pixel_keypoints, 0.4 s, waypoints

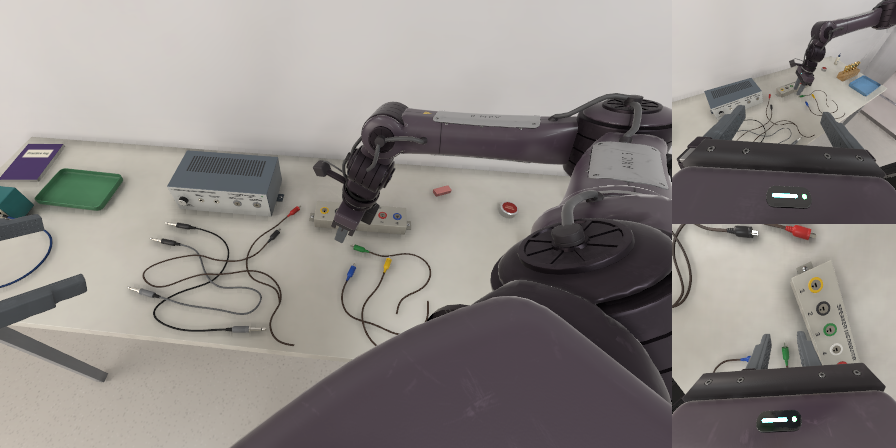R 19 12 747, -20 51 83, 40 -73 55, 37. L -318 33 373, 61 -29 74, 74 53 -41, 110. Camera 1463, 0 -60 -80

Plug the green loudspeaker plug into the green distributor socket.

R565504520523533516528518497 L095618497240598498193497498
